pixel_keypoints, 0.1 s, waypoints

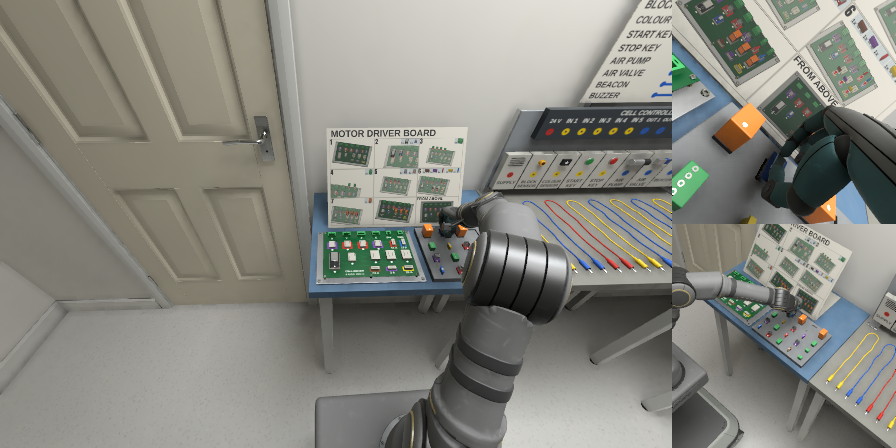R 321 20 756, -1 68 73, -4 -73 68, 6, tips 14 25 90, 15 50 91, 5 37 59. Base. Camera 550, 0 -74 -67

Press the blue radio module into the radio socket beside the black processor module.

R622446459608497468607492460t500501500i500499500m500500500 B500500500
